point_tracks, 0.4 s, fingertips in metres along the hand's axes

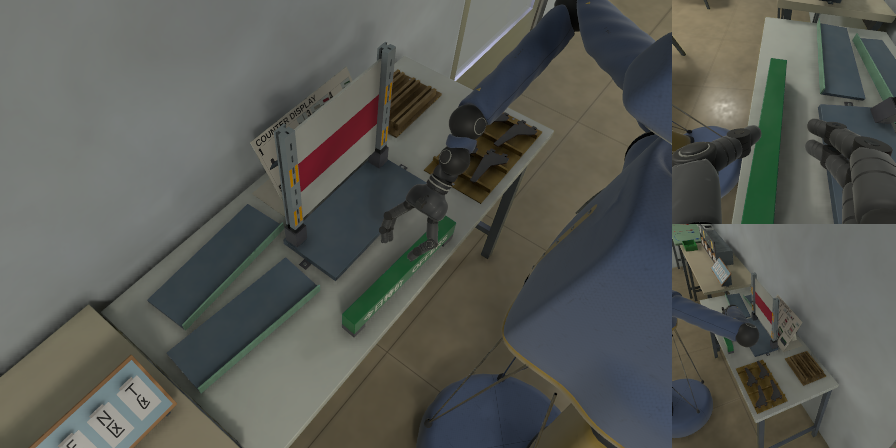R 172 54 1502, -46 81 36, -74 -58 34, 59, tips 0 -42 177, 15 40 178, -15 40 178. Base. Camera 1399, -1 -58 -81
0: (423.5, 206.2, 1.459)
1: (411.8, 252.3, 1.488)
2: (388.4, 234.7, 1.515)
3 thumb: (0.000, -0.042, 0.177)
4 index: (0.015, 0.040, 0.178)
5 middle: (-0.015, 0.040, 0.178)
base: (0.000, 0.000, 0.000)

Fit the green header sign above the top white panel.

0: (428.4, 218.3, 1.462)
1: (416.4, 264.0, 1.492)
2: (393.5, 245.9, 1.522)
3 thumb: (0.000, -0.041, 0.177)
